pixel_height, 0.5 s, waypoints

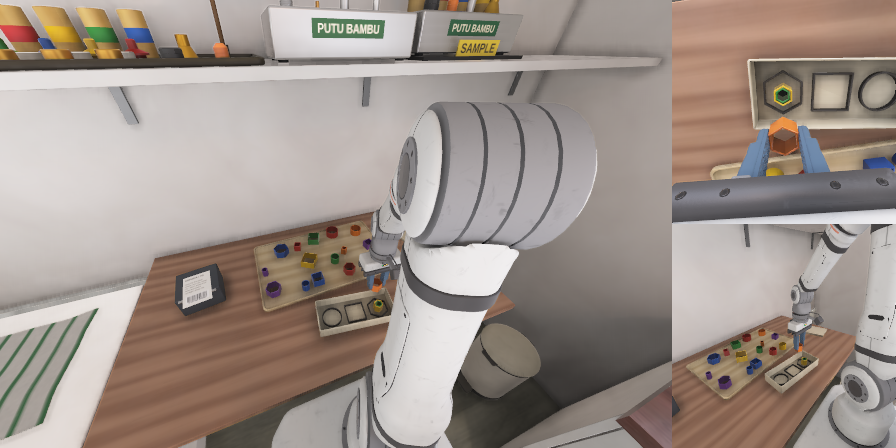R 121 555 420, 0 100 1, -96 0 -29, 31. Base. Camera 645, 0 62 79, 100 0 0

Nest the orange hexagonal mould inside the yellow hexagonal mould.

R380292085500508499499 B500500500
